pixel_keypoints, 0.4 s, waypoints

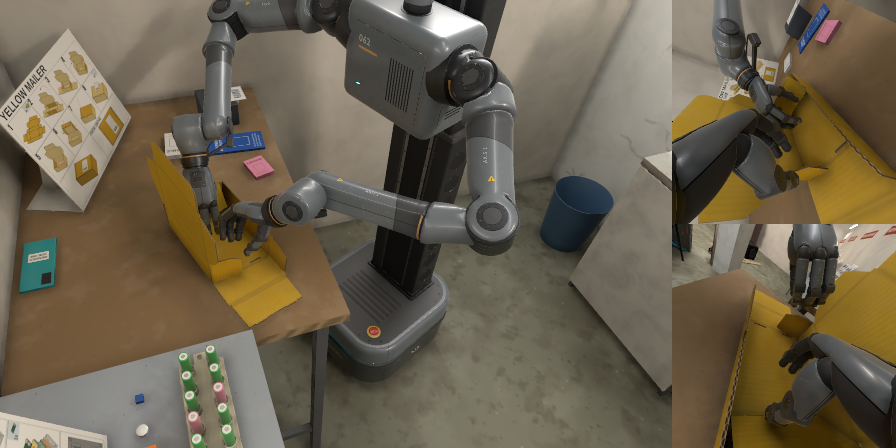R -306 -12 1241, -3 70 71, 23 70 -68, 59, tips 16 9 124, 27 84 125, 6 85 125, -13 40 67. L -209 40 1108, -44 77 47, 65 63 -42, 30, tips 16 -21 123, 25 -67 124, 6 -68 124, -15 -74 120. Base. Camera 1743, 5 -69 -72

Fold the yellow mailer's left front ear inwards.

R372453523377488523379524520t500500500i500500500m500500500r500500500 L435465452436541473416514475t500504500i501491501m500491500r500496501 B500500500
